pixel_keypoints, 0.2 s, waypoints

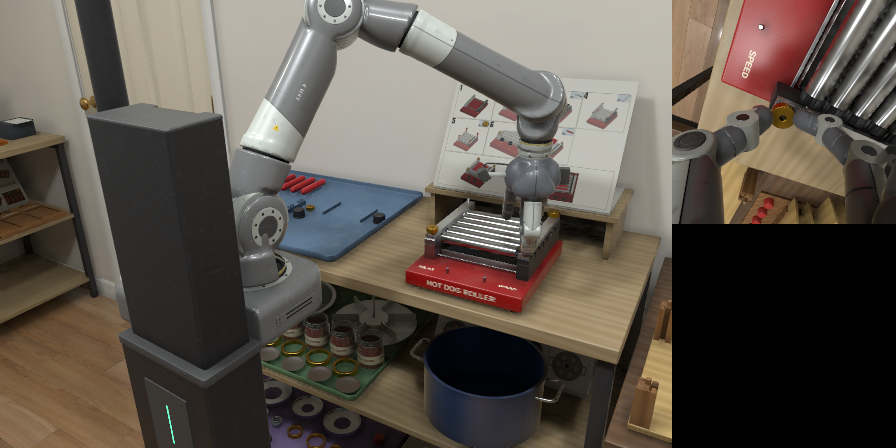R 376 33 1154, 4 92 39, 20 -39 90, 18, tips 0 -23 175, 30 117 163, 0 19 177, -30 116 165. Base. Camera 620, -5 -92 -39

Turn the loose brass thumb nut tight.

R693437499686525508691519492t500518493i500492506m500476489r500492506 B500500500
